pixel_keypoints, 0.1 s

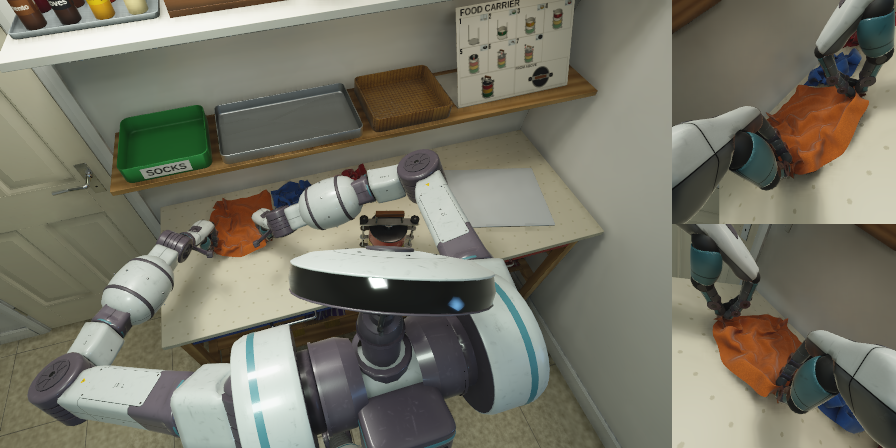R -251 41 1425, 0 53 85, -59 -69 43, 0, tips 22 51 152, 30 68 154, 6 65 152. L -451 79 1404, 0 50 87, -9 86 -50, 0, tips 21 -54 150, 30 -69 154, 6 -67 152. Base. Camera 2036, -2 -58 -81

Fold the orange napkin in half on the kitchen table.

R427495481434523484432517484t502521492i499484493m501497499 L363509485372537486374530486t503484493i499514494m500503499 B500500500
